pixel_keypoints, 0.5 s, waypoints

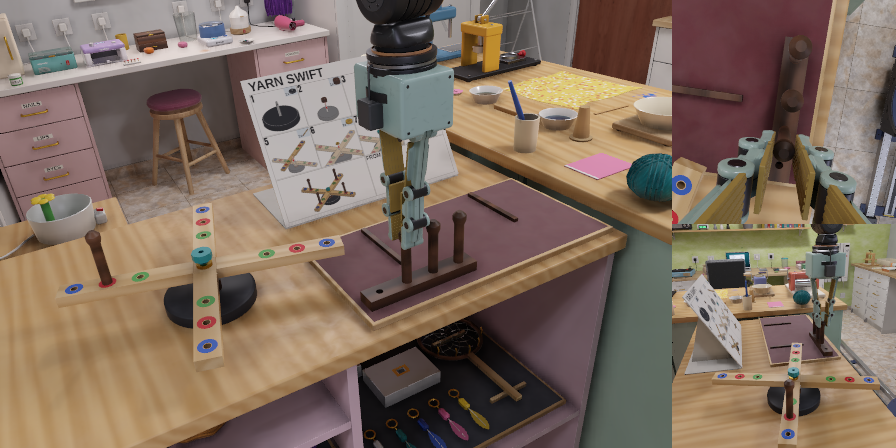R 103 5 854, 8 87 49, 47 40 -79, 21. Camera 555, -8 -87 -49

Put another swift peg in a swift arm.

R566383494562490489574501500
